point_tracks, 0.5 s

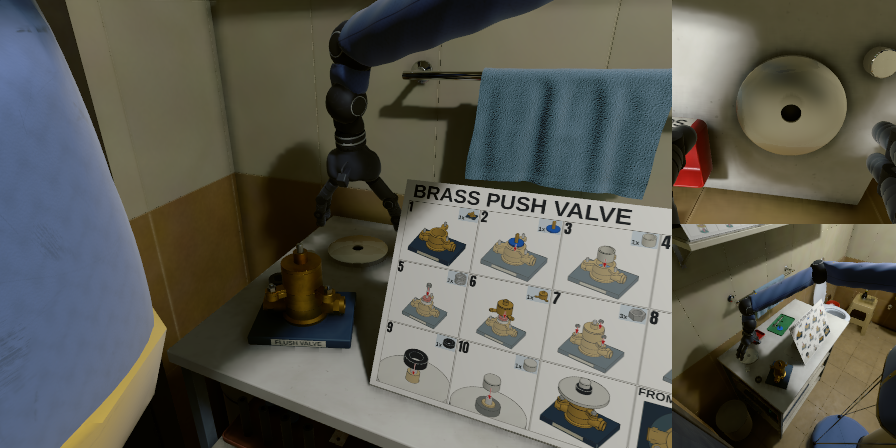R 51 -11 949, 12 81 58, -93 -12 36, 152, tips 0 -88 177, 15 86 178, -15 87 178. Camera 1276, -4 -91 -42
0: (353.1, 169.6, 0.880)
1: (397.1, 222.5, 0.919)
2: (322.3, 213.7, 0.980)
3: (0.000, -0.088, 0.177)
4: (0.015, 0.086, 0.178)
5: (-0.015, 0.087, 0.178)

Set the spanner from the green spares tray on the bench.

0: (359.9, 169.6, 0.875)
1: (397.8, 224.0, 0.913)
2: (333.3, 213.3, 0.974)
3: (0.000, -0.076, 0.177)
4: (0.015, 0.074, 0.178)
5: (-0.015, 0.075, 0.178)
